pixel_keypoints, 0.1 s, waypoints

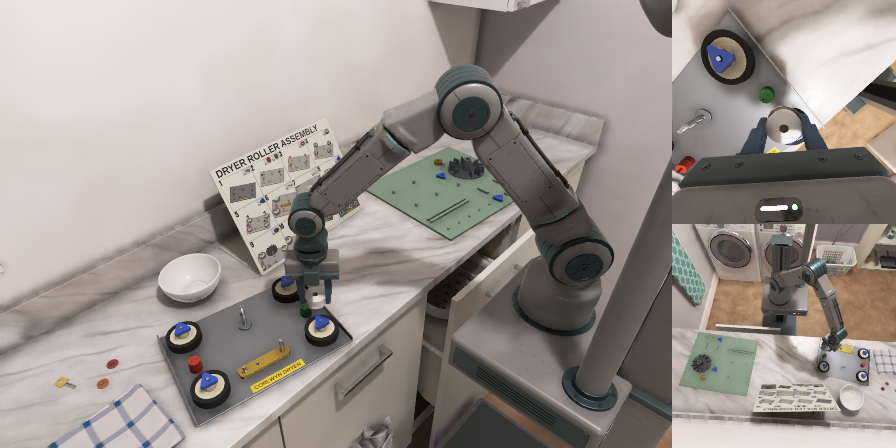R -46 162 1027, 4 81 59, 100 -2 -4, 45. Base. Camera 821, -4 -81 -59

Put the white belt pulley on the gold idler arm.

R455569462448632464474631464 B501500500
